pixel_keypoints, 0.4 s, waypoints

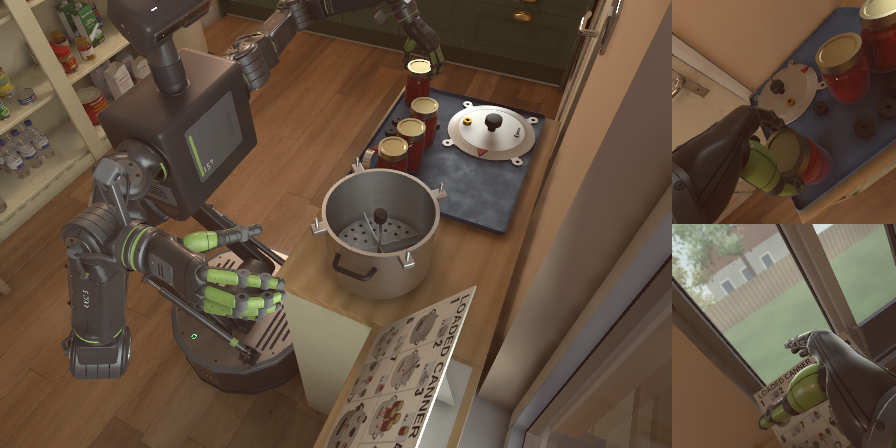R -91 41 605, 93 -9 35, 34 56 -76, 96, tips 15 -12 123, 21 106 124, 4 106 125, -13 107 122, -28 104 102. L 240 -439 1369, 5 64 77, -81 -43 41, 70, tips 15 -2 124, 23 -86 126, 6 -87 125, -10 -40 66, -22 -39 60. Base. Camera 898, -4 -64 -77

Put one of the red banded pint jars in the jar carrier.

R327565500417507500438593500 L587204494572258491594269497t502458494i499519498m499520496r500500497l501500497
